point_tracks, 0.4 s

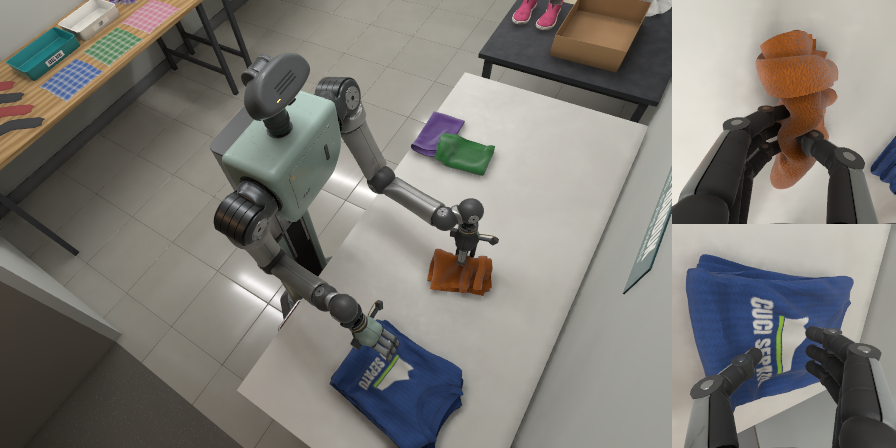R 138 371 1308, 50 62 60, 71 9 -70, 50, tips 0 -35 145, 23 33 147, 0 33 147, -23 33 147. L 436 114 1489, 13 66 74, -42 71 -56, 11, tips 0 19 144, 23 -2 145, 0 -9 146, -23 -2 146. Base. Camera 2266, -14 -52 -84
0: (362.4, 327.7, 1.236)
1: (372.0, 343.6, 1.333)
2: (390.5, 350.5, 1.284)
3: (0.000, -0.035, 0.145)
4: (0.023, 0.033, 0.147)
5: (0.000, 0.033, 0.147)
6: (-0.023, 0.033, 0.147)
10: (466.1, 234.0, 1.400)
11: (461.7, 260.0, 1.481)
12: (464.1, 253.2, 1.498)
13: (0.000, 0.019, 0.144)
14: (0.023, -0.002, 0.145)
15: (0.000, -0.009, 0.146)
16: (-0.023, -0.002, 0.146)
base: (0.000, 0.000, 0.000)

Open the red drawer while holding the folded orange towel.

0: (362.4, 327.6, 1.237)
1: (372.0, 343.6, 1.333)
2: (390.5, 350.5, 1.284)
4: (0.023, 0.034, 0.147)
5: (0.000, 0.034, 0.146)
6: (-0.023, 0.034, 0.147)
10: (460.0, 229.3, 1.369)
11: (459.1, 254.9, 1.451)
12: (460.6, 250.3, 1.462)
13: (0.000, -0.002, 0.134)
14: (0.023, 0.009, 0.140)
15: (0.000, 0.001, 0.142)
16: (-0.023, 0.009, 0.140)
